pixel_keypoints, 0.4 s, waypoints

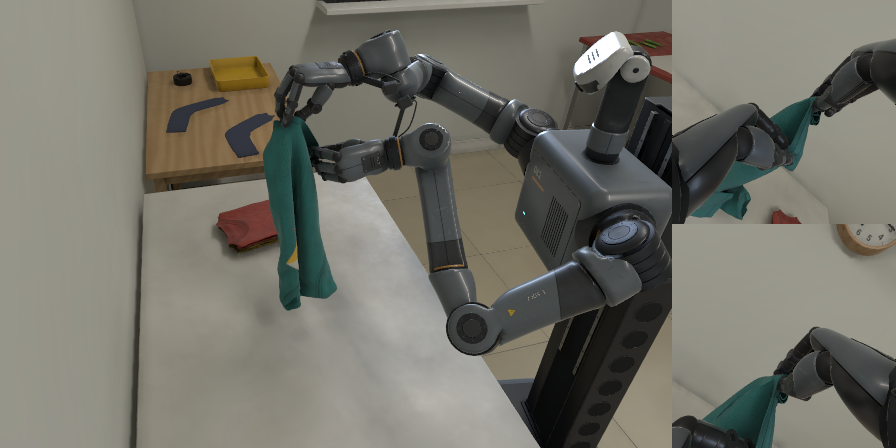R -87 -194 965, -55 77 33, -77 -32 -55, 0, tips 15 37 124, 24 51 125, 6 51 124, -13 48 121. L -35 -141 1035, -76 -17 62, 61 -51 61, 0, tips 16 -40 125, 24 -53 126, 6 -52 126, -13 -48 121. Base. Camera 1671, 2 -81 -58

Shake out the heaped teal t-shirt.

R487257502457345501448338501t504524491i499485493m500495498r500500500 L530399493486388497479395497t503475490i499514494m500510495r500499500 B500500500
